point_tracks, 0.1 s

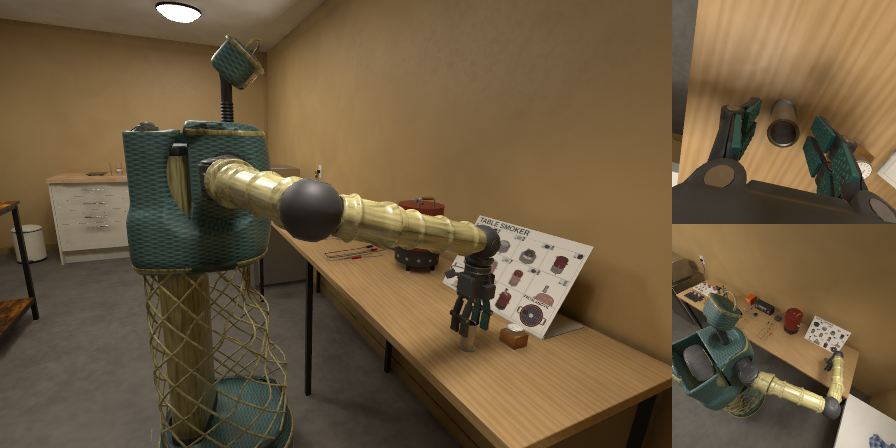R 358 269 926, -3 97 24, 88 -9 47, 66. Base. Camera 545, 3 -97 -24
0: (474.7, 281.8, 0.897)
1: (457.4, 327.2, 0.906)
2: (479.7, 319.8, 0.947)
base: (0.000, 0.000, 0.000)

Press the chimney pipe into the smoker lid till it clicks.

0: (474.7, 281.8, 0.897)
1: (457.6, 327.2, 0.906)
2: (479.9, 319.8, 0.947)
